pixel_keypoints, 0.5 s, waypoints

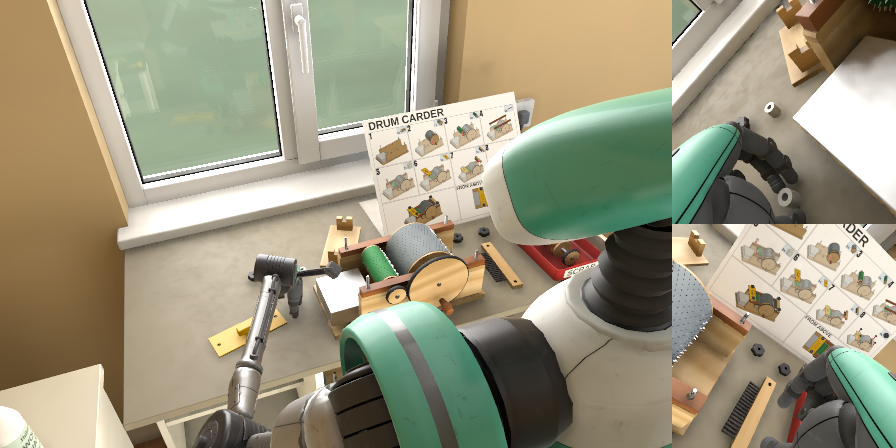R 358 3 1038, 6 80 59, -27 -56 79, 17, tips 15 25 124, 15 69 125, 6 43 74, -10 40 66, -22 39 60. L -88 175 1104, 4 81 59, 6 59 -81, 21, tips 15 -28 124, 23 -65 125, 6 -64 125, -10 -40 66, -21 -39 59. Base. Camera 1655, -5 -80 -59

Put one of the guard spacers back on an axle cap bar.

Rt500500500i500500500m500500500r500500500l500500500 L453557500458628505458614495t500494500i500509500m500510500r500499500l500500500 B500500500
